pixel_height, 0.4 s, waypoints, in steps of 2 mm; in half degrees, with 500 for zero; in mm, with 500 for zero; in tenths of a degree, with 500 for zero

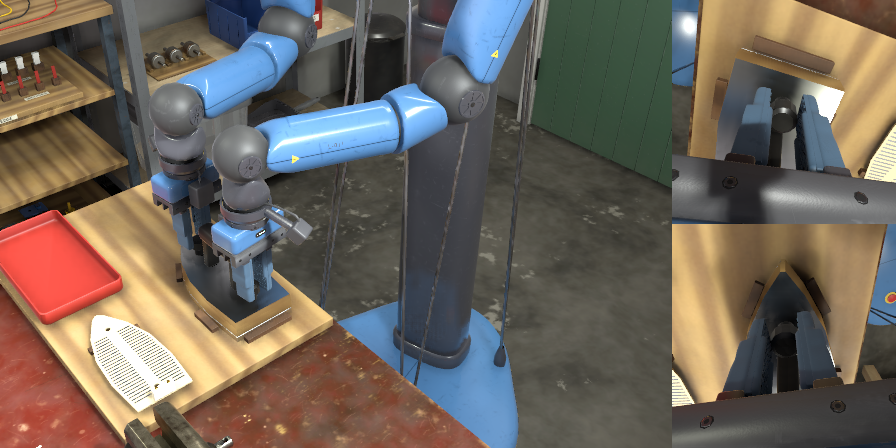R -234 757 1005, 0 100 0, 67 0 74, 24. L -128 758 883, 0 100 0, -68 0 -74, 24. Base. Camera 1623, -1 59 81, 100 1 0

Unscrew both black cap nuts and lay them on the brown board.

R191236433500432500515 L255282433500431500515 B500500500
